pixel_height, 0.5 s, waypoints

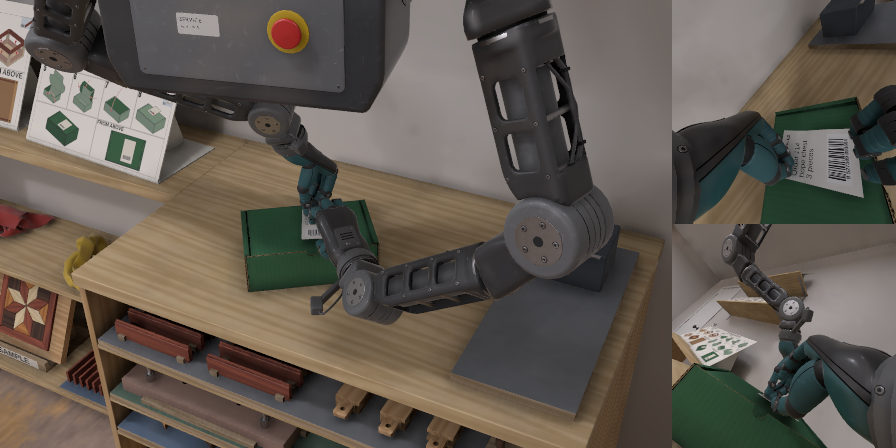R -45 782 1197, -28 53 80, -17 -85 50, 26, tips 15 26 124, 21 67 125, 4 67 125, -13 68 122. L -61 807 1311, -16 98 -13, -77 -21 -61, 0, tips 14 -39 124, 21 -47 124, 4 -49 124, -13 -51 122. Base. Camera 897, -1 54 84, 100 2 0

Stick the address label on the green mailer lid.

R319231115500499500499t500500500i500501500m500501500r500501500 L309212084500500501500t500497498i501495502m500498501r500500500 B500500500
